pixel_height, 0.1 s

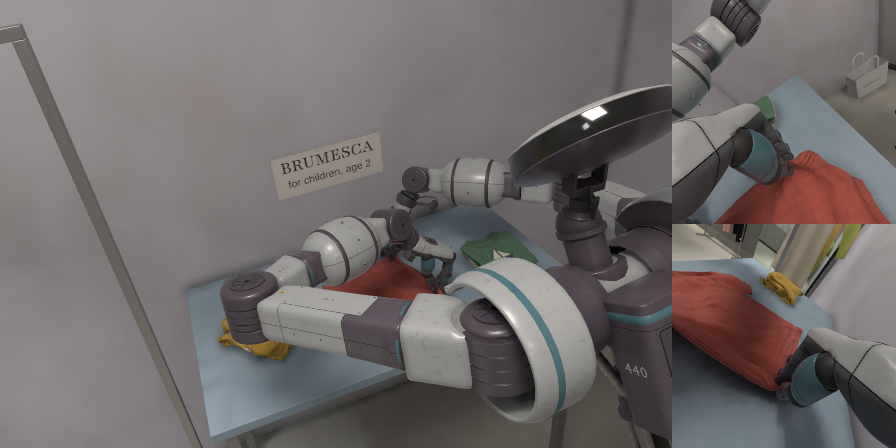R 40 993 1381, -1 100 -1, -95 -1 -32, 0, tips 19 49 154, 32 63 155, 5 63 154. L 153 951 1158, 0 100 0, -94 -1 -34, 0, tips 22 -46 154, 31 -65 155, 6 -60 154. Base. Camera 1030, -7 53 85, 99 13 0

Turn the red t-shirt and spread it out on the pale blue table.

R390253039t506535485i496476489m501490495 L437280092500500500500t504464484i497525488m500510494 B500500500
